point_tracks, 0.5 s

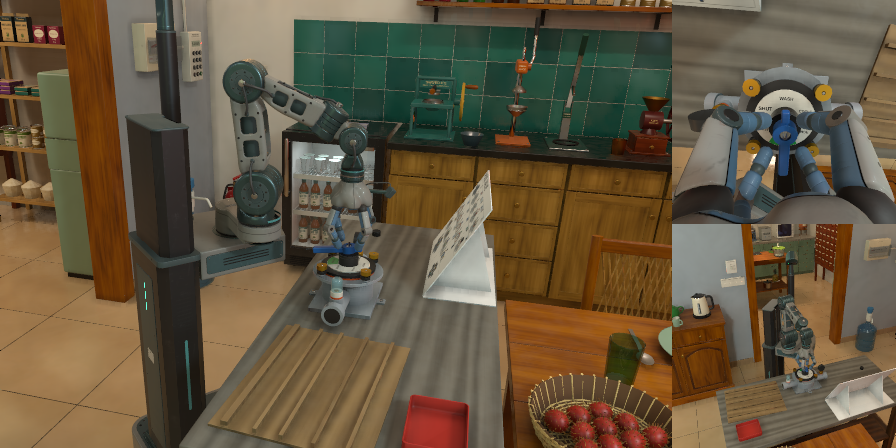R 35 41 1485, -3 94 33, -81 17 -56, 52, tips 0 -35 157, 36 0 157, 0 36 157, -36 0 157. Base. Camera 705, 3 -94 -34
0: (350.5, 194.0, 1.445)
1: (359.8, 236.3, 1.505)
2: (337.4, 241.5, 1.465)
3: (0.000, -0.035, 0.157)
4: (0.036, 0.000, 0.157)
5: (0.000, 0.036, 0.157)
6: (-0.036, 0.000, 0.157)
base: (0.000, 0.000, 0.000)

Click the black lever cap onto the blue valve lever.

0: (356.1, 173.2, 1.493)
1: (363.7, 214.4, 1.557)
2: (344.5, 219.9, 1.510)
3: (0.000, -0.036, 0.157)
